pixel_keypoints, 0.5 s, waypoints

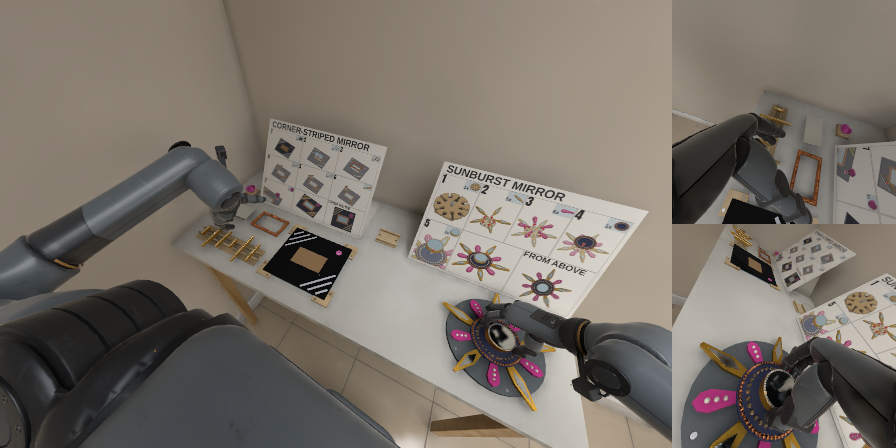R 381 256 534, 0 68 73, -47 -64 60, 51, tips 16 11 124, 27 79 124, 6 78 124, -13 40 59. L -256 -46 647, 32 1 95, 89 -35 -30, 96, tips 17 13 122, 29 -106 123, 6 -107 125, -18 -107 121. Base. Camera 613, 0 -67 -74

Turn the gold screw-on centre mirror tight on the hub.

R696635504663683511662648496t502514499i499493500m500494499r500501498 L372468500424462501392485500t500500500i500500500m500500500 B500500500
